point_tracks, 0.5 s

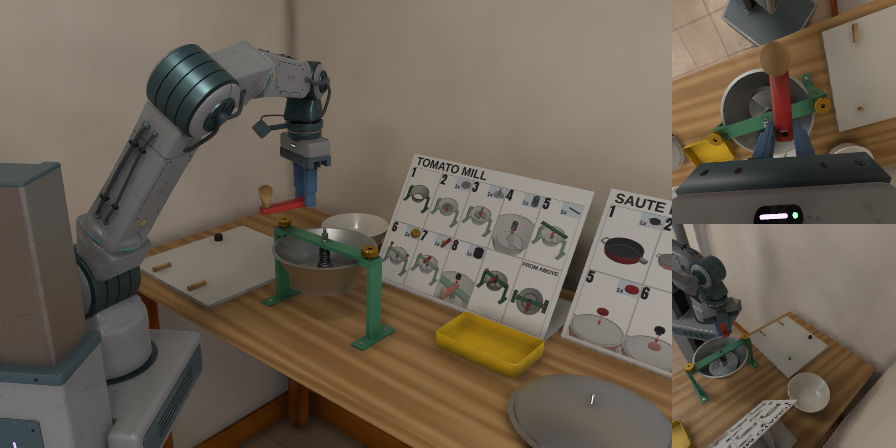R -59 -51 1262, 0 93 36, -55 -30 78, 24. Camera 656, 0 -93 -36
0: (303.6, 135.8, 1.219)
1: (310.4, 199.8, 1.245)
2: (298.7, 193.7, 1.279)

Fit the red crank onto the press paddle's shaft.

0: (320.6, 156.9, 1.208)
1: (325.1, 219.0, 1.244)
2: (317.5, 216.6, 1.257)
